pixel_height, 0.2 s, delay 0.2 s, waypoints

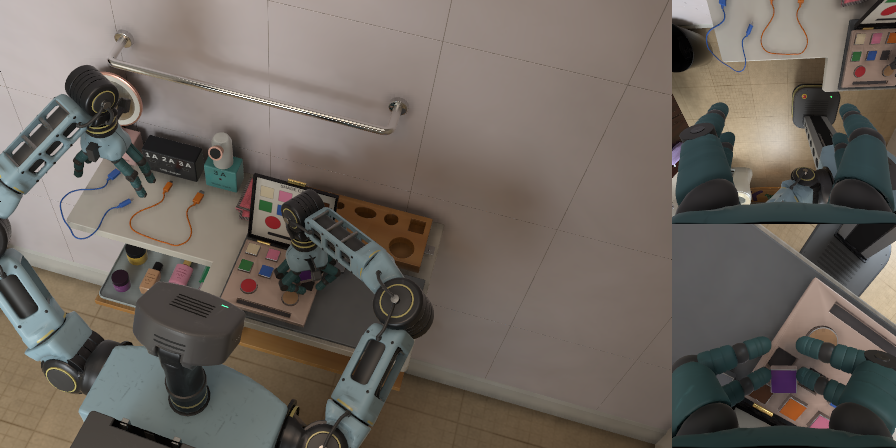R 24 1490 897, 8 97 -22, -95 1 -30, 20, tips 19 -19 109, 19 18 109, -19 20 110, -19 -21 111. L -354 1204 963, 0 100 0, 95 0 -32, 112, tips 19 66 131, 19 -66 131, -19 -66 131, -19 66 131. Base. Camera 1525, 5 81 58, 100 -6 0

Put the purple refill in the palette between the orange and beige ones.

R283286031505564501500t500500500i500500500m500496498r500505497 L113174321 B500500500
